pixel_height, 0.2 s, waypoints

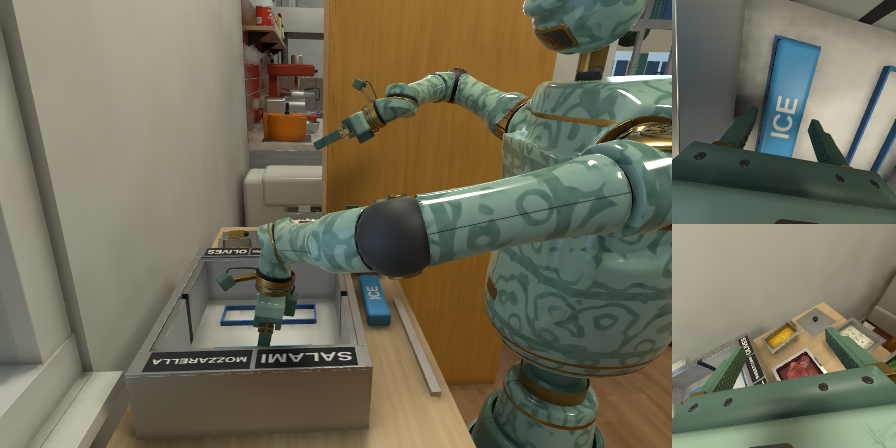R -18 159 1057, -82 50 27, 30 -1 95, 110. L -124 476 645, -18 98 0, -7 -1 100, 72. Base. Camera 541, 1 34 94, 100 -2 0

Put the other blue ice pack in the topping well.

R326140382 L261321116500500501500
